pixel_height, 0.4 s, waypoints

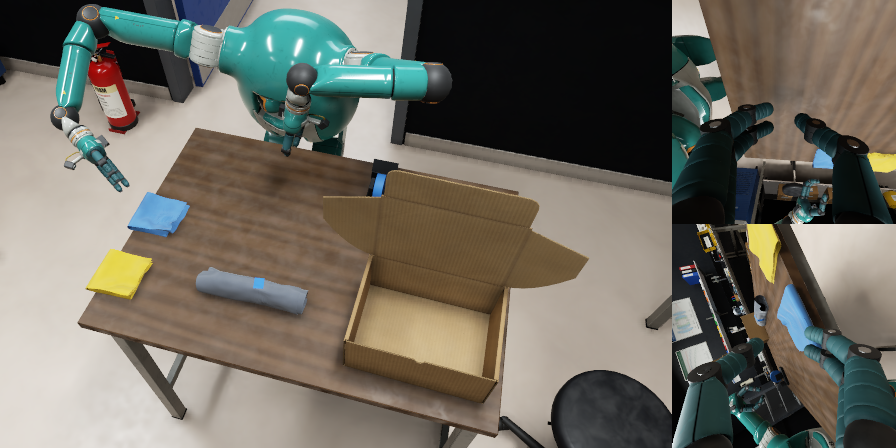R -581 1108 965, 66 38 -65, -13 91 40, 45, tips 0 -32 146, 12 30 147, -12 30 147. L -113 1011 1005, -18 98 9, -26 4 -96, 23, tips 0 21 146, 12 -20 147, -12 -19 147. Base. Camera 1184, 1 80 60, 100 -1 0

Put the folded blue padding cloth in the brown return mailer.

R113189048480476491501t500500500m500500500 L289145173500500500499t500501500i500500500m500500500
